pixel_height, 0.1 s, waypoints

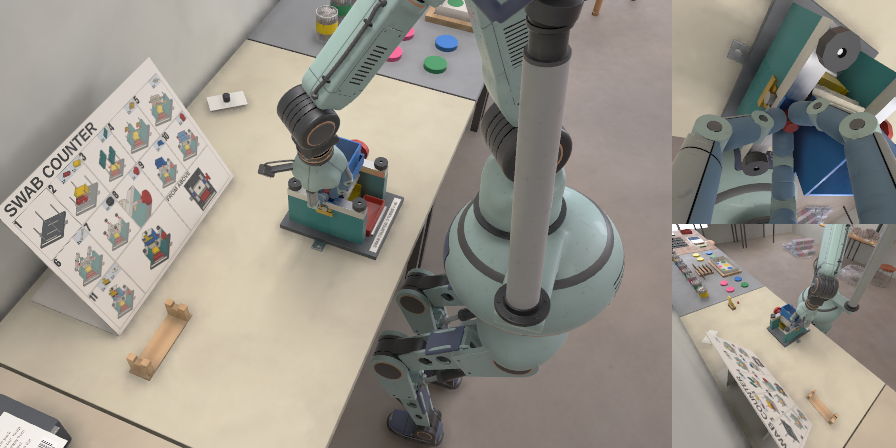R -1 889 814, 11 96 26, 37 -28 89, 7, tips 0 -7 144, 12 6 146, -12 6 146. Base. Camera 1013, 2 77 64, 100 -2 0

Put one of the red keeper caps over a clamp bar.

R324192124500500500502t500498500i502501500m498501500 B500500500
